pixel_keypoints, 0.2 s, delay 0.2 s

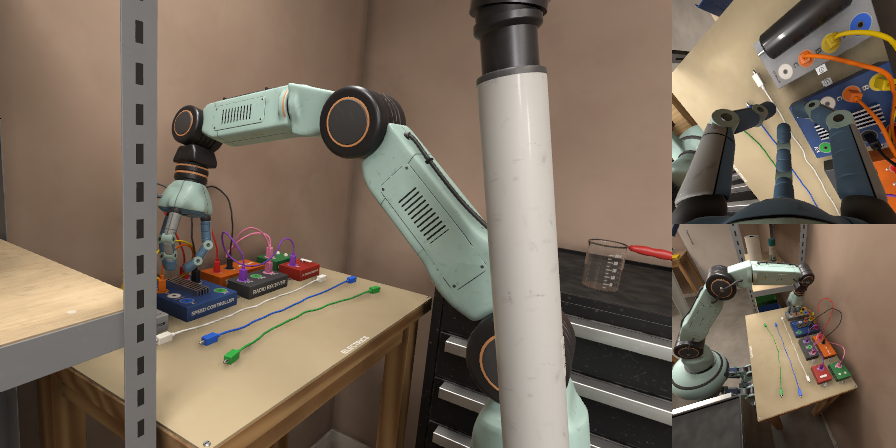R -289 71 810, -13 98 -12, 5 12 99, 22, tips 0 -19 147, 16 10 147, -17 9 147. Base. Camera 356, 8 -98 -19

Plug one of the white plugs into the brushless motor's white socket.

R377492490340577470354587457t500500500i500500500m500501500 B500500500
